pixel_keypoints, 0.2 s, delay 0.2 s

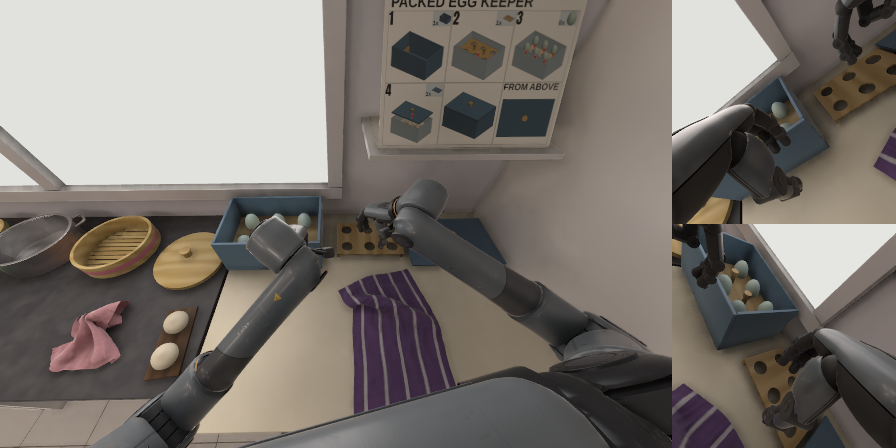R 103 31 634, 0 68 73, -54 -61 57, 59, tips 17 9 124, 27 84 124, 6 85 125, -13 40 67. L -91 85 584, 0 67 74, 7 74 -67, 44, tips 16 -16 124, 26 -77 125, 6 -77 124, -13 -40 67. Base. Camera 1456, 0 -67 -74

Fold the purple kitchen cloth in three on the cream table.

R540468501544531497524501505t500499500i500500500m500499500r500500500 L457501500463560505464534496t500500500i500500500m500500501r500500500 B494500470
